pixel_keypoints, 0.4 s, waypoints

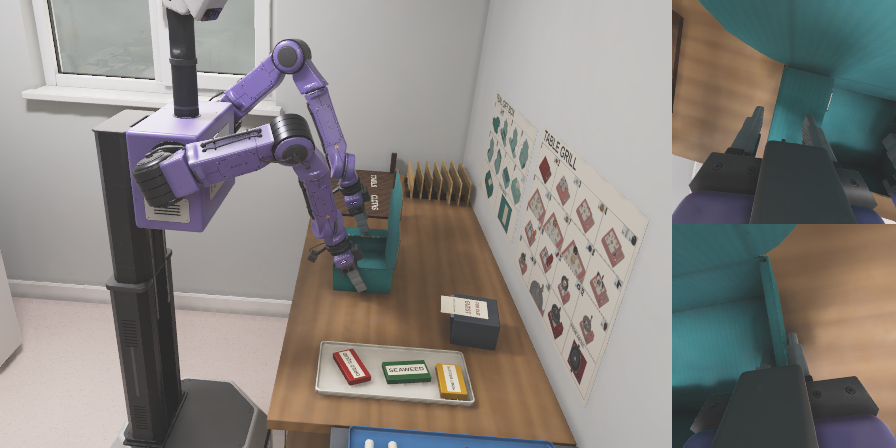R 70 170 1532, 45 82 35, -4 41 -91, 14. L 85 -4 1696, 31 78 54, 2 56 -83, 55. Base. Camera 835, 6 -90 -43

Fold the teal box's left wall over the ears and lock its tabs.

R504542504524590499525597504 L512454507527512501525488507 B500500500
